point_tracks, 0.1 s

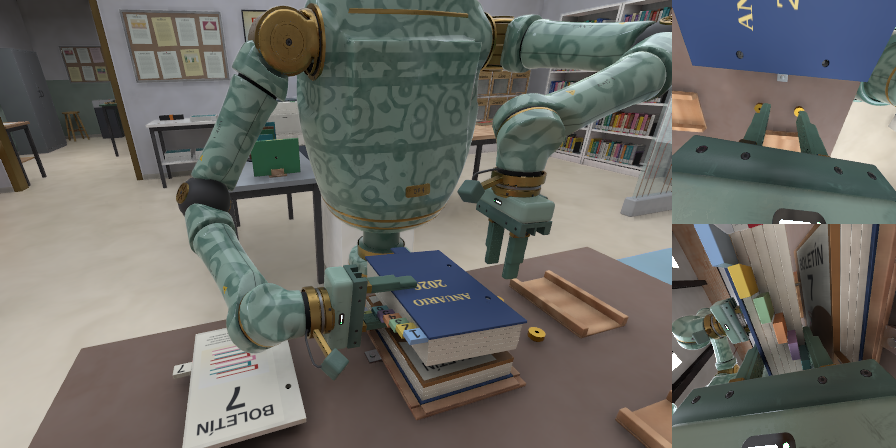R 102 113 507, 96 -5 29, -6 92 38, 48. L 265 63 541, 2 92 39, -15 -38 91, 38. Base. Camera 403, -3 -92 -40
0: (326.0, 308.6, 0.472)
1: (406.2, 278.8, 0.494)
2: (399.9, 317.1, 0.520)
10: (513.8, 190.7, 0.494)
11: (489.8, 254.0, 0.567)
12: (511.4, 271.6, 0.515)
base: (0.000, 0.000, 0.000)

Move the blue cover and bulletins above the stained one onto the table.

0: (325.9, 304.7, 0.469)
1: (405.7, 275.5, 0.492)
2: (401.4, 308.9, 0.514)
10: (513.5, 190.2, 0.495)
11: (489.6, 253.5, 0.568)
12: (511.1, 271.1, 0.515)
